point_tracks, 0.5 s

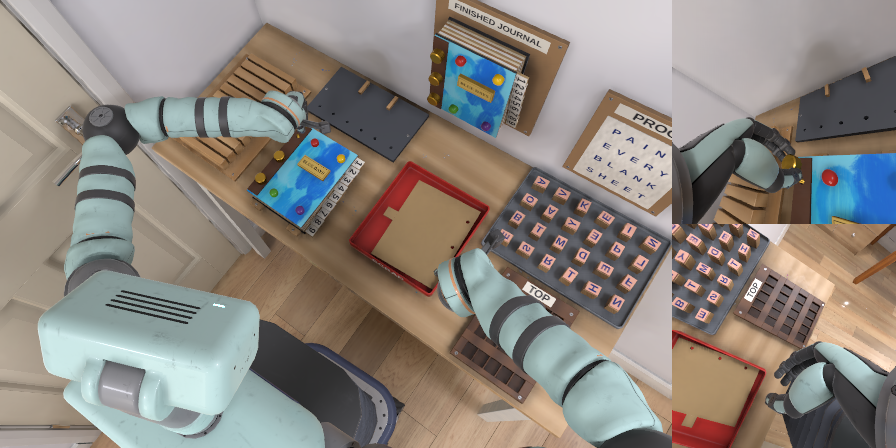R 180 97 876, -29 -28 91, 47 79 39, 20, tips 13 23 104, 20 56 105, 5 56 105. L -73 -215 1104, 12 36 93, 5 93 -37, 17, tips 13 -25 104, 20 -53 105, 6 -55 105. Base. Camera 1029, -12 -36 -92
0: (481.0, 311.4, 0.766)
1: (437.3, 271.3, 0.868)
2: (446.6, 289.0, 0.884)
3: (0.013, 0.023, 0.104)
4: (0.020, 0.056, 0.105)
5: (0.005, 0.056, 0.105)
10: (289.1, 88.1, 0.993)
11: (301.0, 129.2, 1.097)
12: (300.4, 114.5, 1.111)
13: (0.013, -0.025, 0.104)
14: (0.020, -0.053, 0.105)
15: (0.006, -0.055, 0.105)
base: (0.000, 0.000, 0.000)

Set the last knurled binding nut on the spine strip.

0: (480.9, 311.5, 0.766)
1: (437.2, 271.4, 0.868)
2: (446.6, 289.2, 0.883)
10: (281.8, 92.7, 0.999)
11: (294.8, 130.3, 1.106)
12: (293.0, 121.7, 1.114)
13: (0.014, -0.037, 0.100)
14: (0.019, -0.047, 0.103)
15: (0.005, -0.049, 0.103)
